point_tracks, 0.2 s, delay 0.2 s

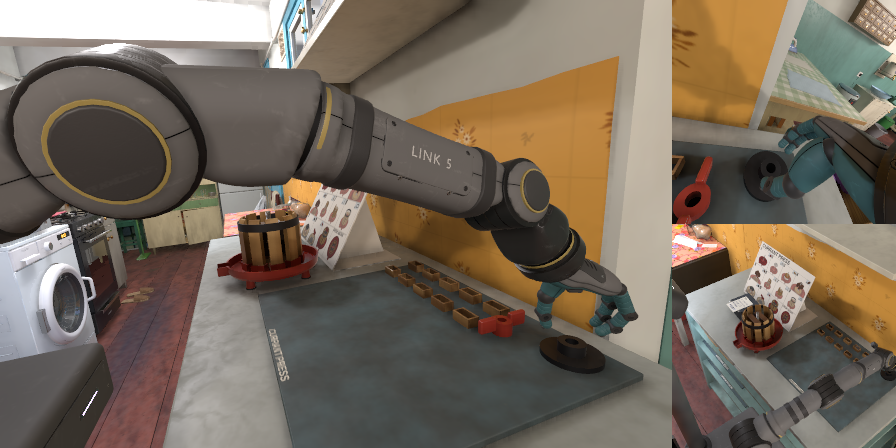R 294 122 400, 14 84 52, 98 -3 -21, 44, tips 13 11 104, 18 67 105, 4 67 105. Base. Camera 282, -8 -98 -20
0: (599.4, 242.5, 0.338)
1: (543.0, 320.0, 0.407)
2: (601.5, 321.8, 0.394)
3: (0.013, 0.011, 0.104)
4: (0.018, 0.067, 0.105)
5: (0.004, 0.067, 0.105)
base: (0.000, 0.000, 0.000)

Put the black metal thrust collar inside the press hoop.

0: (597.5, 269.1, 0.346)
1: (542.6, 340.8, 0.415)
2: (599.8, 343.3, 0.401)
